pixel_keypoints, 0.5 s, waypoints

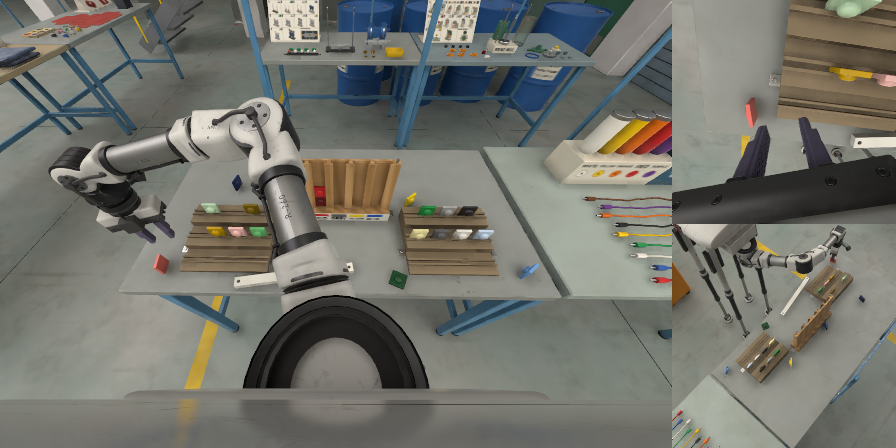R -467 31 597, 1 58 81, 94 -28 19, 36. Base. Head 0 54. Camera 644, 0 -58 -81

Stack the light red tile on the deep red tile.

R278508559302546554323541546 B500500500
